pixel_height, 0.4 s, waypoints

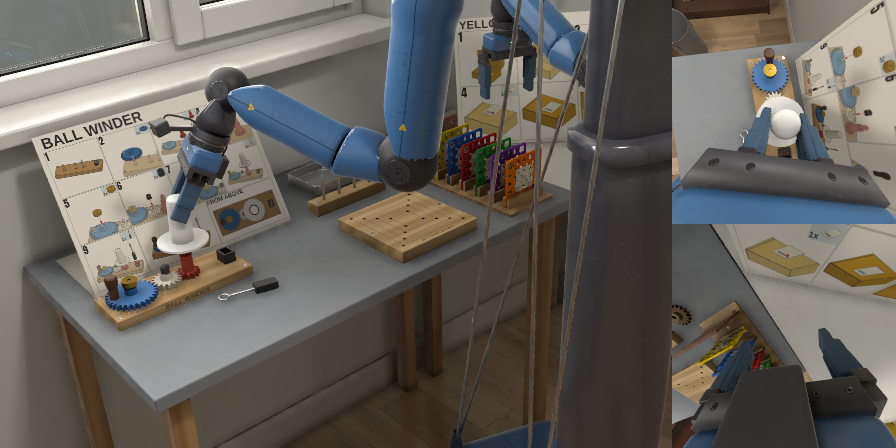R 328 612 1791, 0 100 0, 95 0 33, 94. L -314 625 1317, -48 87 -15, -31 0 95, 37. Base. Camera 776, -3 45 89, 100 7 0

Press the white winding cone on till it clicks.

R506087164 L179213142500500500463 B500500500
